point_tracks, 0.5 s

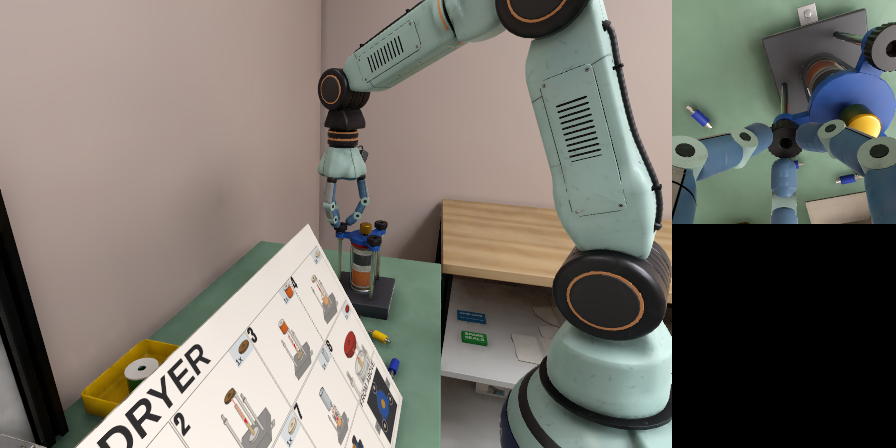R 9 -12 798, -2 94 35, 50 31 -81, 20, tips 0 -18 147, 15 9 146, -15 9 147. Base. Camera 448, 3 -94 -35
0: (341.2, 159.6, 0.756)
1: (334.8, 214.5, 0.814)
2: (344.6, 220.3, 0.782)
3: (0.000, -0.018, 0.147)
4: (0.015, 0.009, 0.146)
5: (-0.015, 0.009, 0.147)
base: (0.000, 0.000, 0.000)

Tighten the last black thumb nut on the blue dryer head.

0: (341.2, 162.2, 0.758)
1: (341.2, 216.7, 0.818)
2: (337.8, 223.0, 0.781)
4: (0.016, 0.009, 0.147)
